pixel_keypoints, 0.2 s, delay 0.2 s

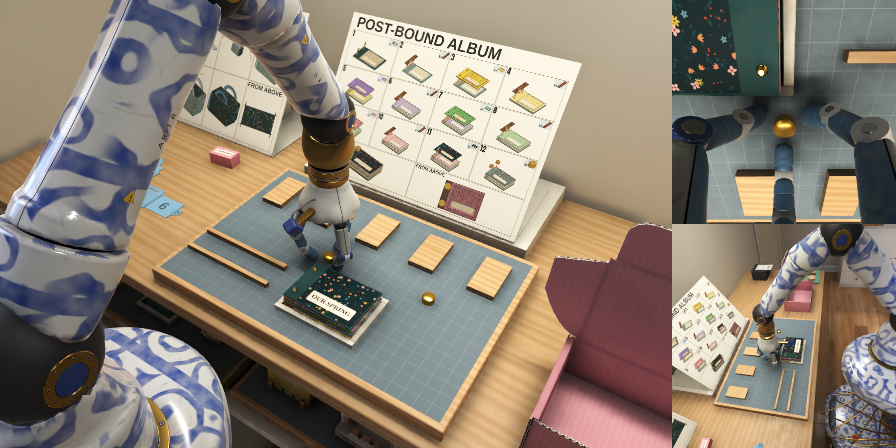R -10 47 924, 0 77 63, -43 -57 70, 35, tips 0 -26 146, 22 12 146, -22 13 146. Base. Camera 658, 0 -78 -63

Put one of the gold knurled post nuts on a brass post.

R492453500499555503487529497t500504500i496498500m504498500 B500500500
